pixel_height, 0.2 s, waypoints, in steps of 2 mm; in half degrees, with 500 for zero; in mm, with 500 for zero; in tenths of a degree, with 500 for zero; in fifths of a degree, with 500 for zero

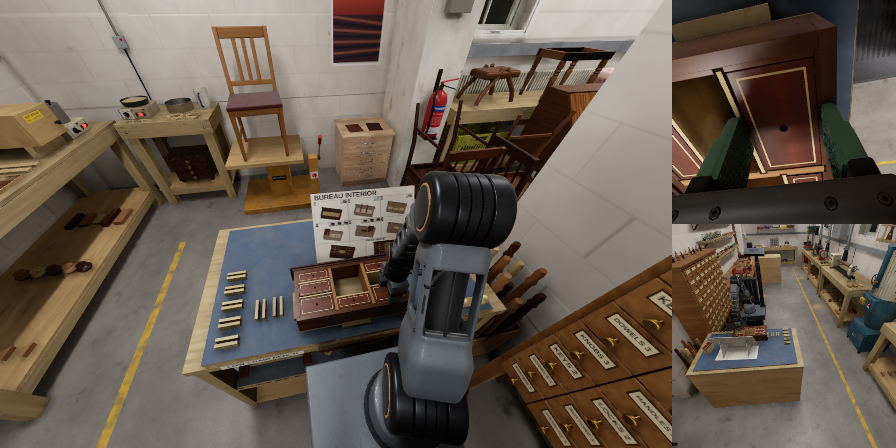R 179 682 380, 0 100 1, 18 1 -98, 61. Base. Head -11 44. Camera 1562, 0 70 71, 100 0 0

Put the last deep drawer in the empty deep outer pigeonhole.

R392283450500499500500 B500500500 E499500
